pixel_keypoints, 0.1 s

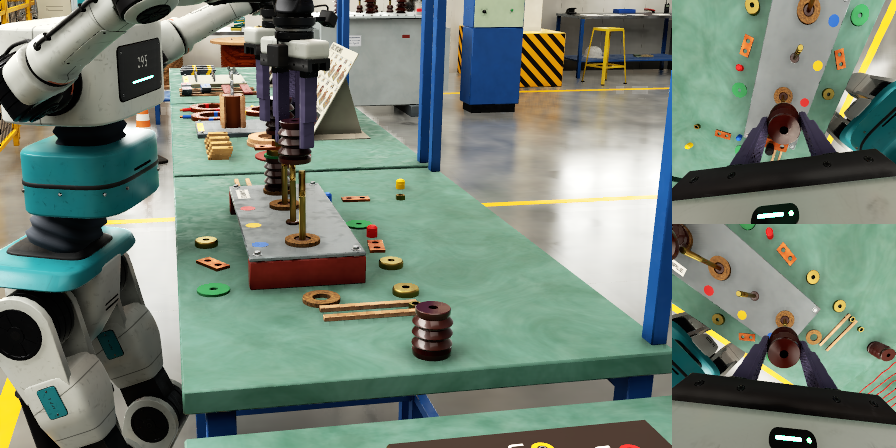R -70 -145 1490, -1 96 29, 65 22 -73, 55. L -111 -219 1738, -1 96 28, -81 16 -56, 56. Base. Camera 532, 0 -96 -28

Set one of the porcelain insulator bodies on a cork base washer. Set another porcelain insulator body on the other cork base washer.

R464268506451370504476379508 L445248496432342497460337494 B500500500
